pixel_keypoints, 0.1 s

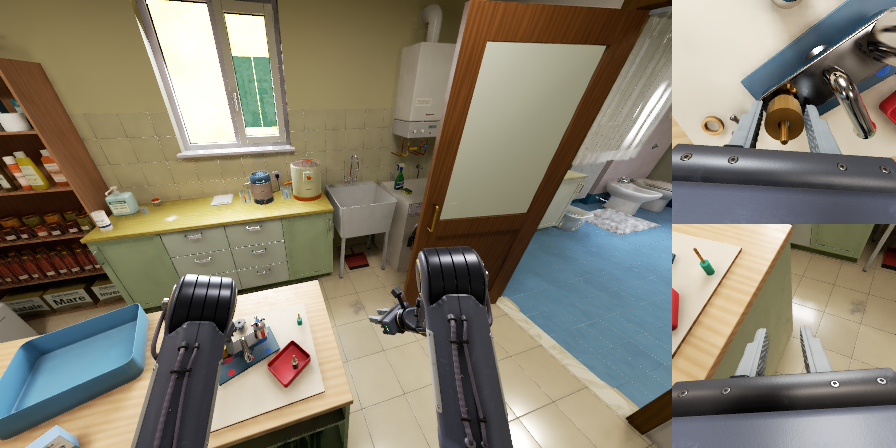R 143 325 795, -51 26 82, 75 -34 57, 34. L -376 415 746, 0 86 51, 100 4 -7, 44. Base. Camera 822, 0 -86 -51

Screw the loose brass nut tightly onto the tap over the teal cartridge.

R564639500534641500544628500 L377650500393685501381684499 B500500500
